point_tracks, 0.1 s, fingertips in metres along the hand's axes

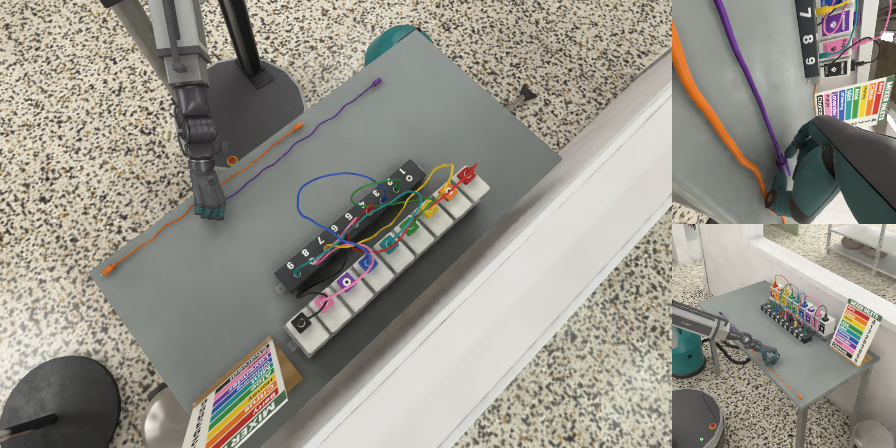R -359 -30 982, -51 60 62, 63 75 -20, 8, tips 18 29 104, 18 67 105, 6 36 87, -9 32 79, -18 33 71. Base. Camera 948, 2 -27 -96
0: (217.9, 183.3, 0.908)
1: (201.5, 208.5, 0.985)
2: (207.1, 216.0, 0.979)
3 thumb: (0.018, 0.029, 0.104)
4 index: (0.018, 0.067, 0.105)
5 middle: (0.006, 0.036, 0.087)
6 ring: (-0.009, 0.032, 0.079)
7 little: (-0.018, 0.033, 0.071)
base: (0.000, 0.000, 0.000)

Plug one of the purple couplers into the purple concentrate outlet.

0: (218.5, 183.5, 0.911)
1: (202.2, 208.6, 0.988)
2: (207.8, 216.1, 0.983)
3 thumb: (0.017, 0.028, 0.104)
4 index: (0.017, 0.067, 0.105)
6 ring: (-0.009, 0.032, 0.078)
7 little: (-0.017, 0.033, 0.071)
